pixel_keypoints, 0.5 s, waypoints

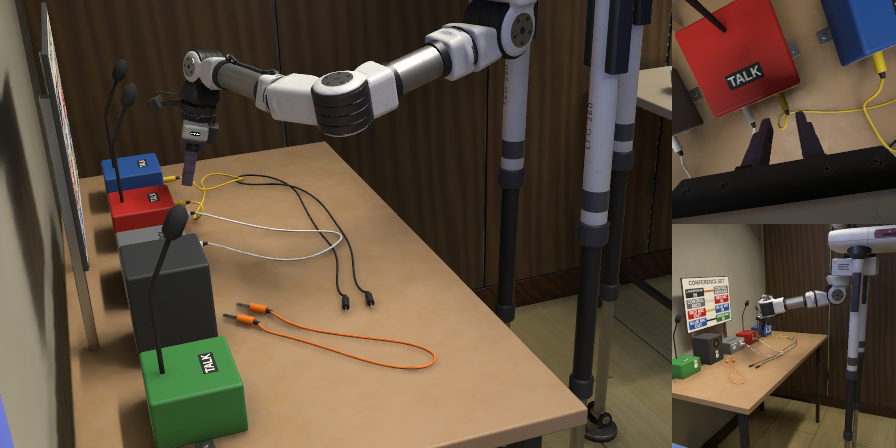R -295 -95 1736, -20 91 36, -14 -39 91, 30. Base. Camera 703, -5 -91 -41

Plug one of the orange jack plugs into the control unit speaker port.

R390390387377489395385472397 B500500500
